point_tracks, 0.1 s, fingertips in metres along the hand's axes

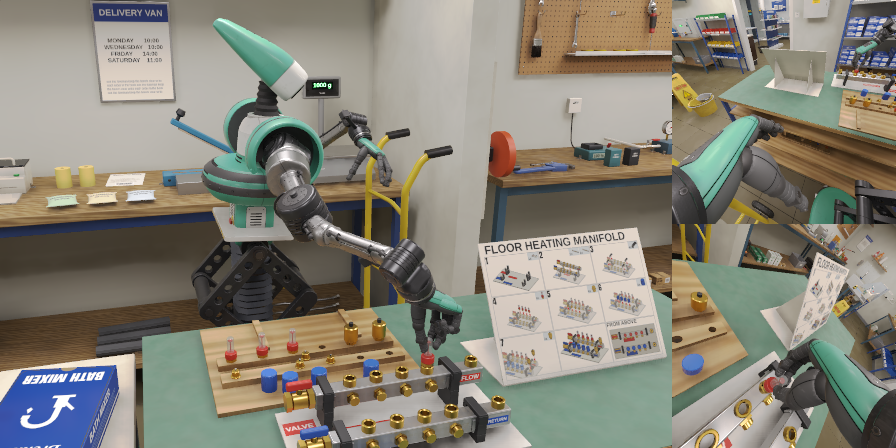R 175 225 1171, -1 95 31, 74 -20 64, 10, tips 15 34 125, 23 60 125, 7 58 125, -10 40 66, -21 38 59. L 93 -138 1898, -26 95 -19, -86 -14 50, 96, tips 15 12 123, 21 -106 124, 4 -106 125, -13 -107 122, -28 -104 102. Base. Camera 724, 1 -95 -31
0: (431.7, 283.5, 1.134)
1: (422.7, 344.6, 1.162)
2: (433.0, 339.5, 1.181)
3 thumb: (0.015, 0.034, 0.125)
4 index: (0.023, 0.060, 0.125)
5 middle: (0.007, 0.058, 0.125)
6 ring: (-0.010, 0.040, 0.066)
7 little: (-0.021, 0.038, 0.059)
10: (375.2, 141.6, 1.920)
11: (348.9, 175.9, 1.926)
12: (382.3, 179.8, 1.869)
13 thumb: (0.015, 0.012, 0.123)
14 index: (0.021, -0.106, 0.124)
15 middle: (0.004, -0.106, 0.125)
16 ring: (-0.013, -0.107, 0.122)
17 little: (-0.028, -0.104, 0.102)
base: (0.000, 0.000, 0.000)

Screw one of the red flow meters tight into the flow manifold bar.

0: (431.7, 283.2, 1.135)
1: (421.9, 343.5, 1.166)
2: (433.9, 340.0, 1.179)
3 thumb: (0.015, 0.033, 0.125)
4 index: (0.023, 0.059, 0.125)
5 middle: (0.007, 0.054, 0.125)
7 little: (-0.021, 0.038, 0.058)
